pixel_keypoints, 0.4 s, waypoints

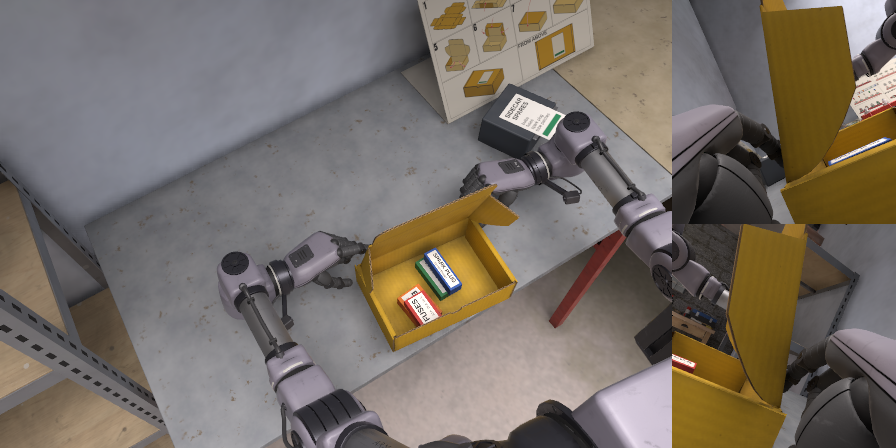R 252 -14 1101, -56 68 47, -77 -23 -60, 48, tips 15 3 124, 24 89 126, 5 43 74, -11 40 66, -27 38 59. L 42 76 1071, 74 14 66, -50 76 41, 48, tips 15 -3 125, 24 -89 126, 5 -44 74, -11 -40 66, -27 -38 59. Base. Camera 1028, -8 -50 -86

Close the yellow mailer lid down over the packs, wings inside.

R686427502643496496624473503t500500500i500501499m500500500r500500500l500500500 L467569496513582495523539499t500500500i500500500m500500500r500500500l500500500 B500500500
